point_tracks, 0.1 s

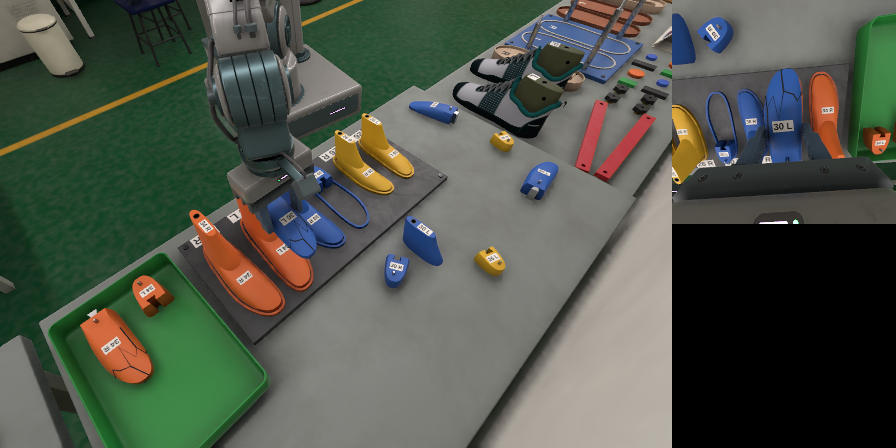R -87 -15 541, 0 57 82, -72 57 -39, 50. Base. Camera 563, -1 -59 -81
0: (269.0, 159.8, 0.442)
1: (297.8, 202.0, 0.555)
2: (263.7, 226.1, 0.527)
base: (0.000, 0.000, 0.000)

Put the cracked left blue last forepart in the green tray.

0: (241.2, 187.7, 0.419)
1: (274.7, 228.0, 0.529)
2: (243.2, 250.8, 0.505)
